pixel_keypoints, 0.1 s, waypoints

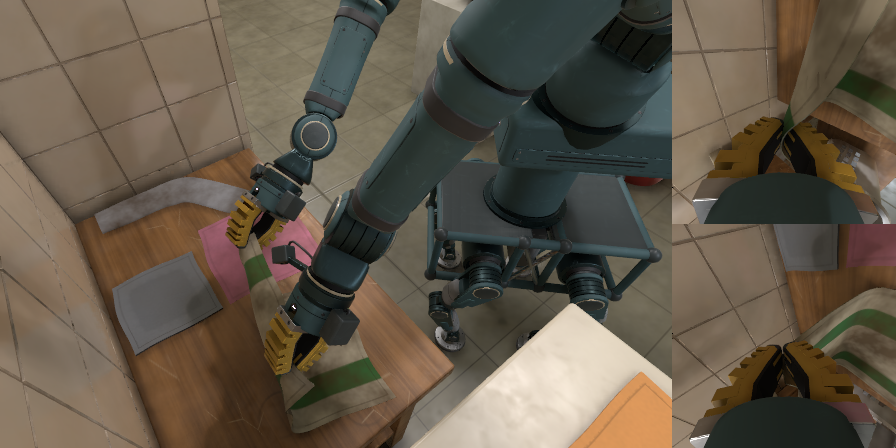R -146 27 628, -56 83 -1, 54 37 76, 0. L -60 171 501, -45 86 24, 70 17 70, 1. Camera 1231, -3 -65 -76

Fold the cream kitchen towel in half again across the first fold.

R456461560410543553415549547 L496608568460716559451717567
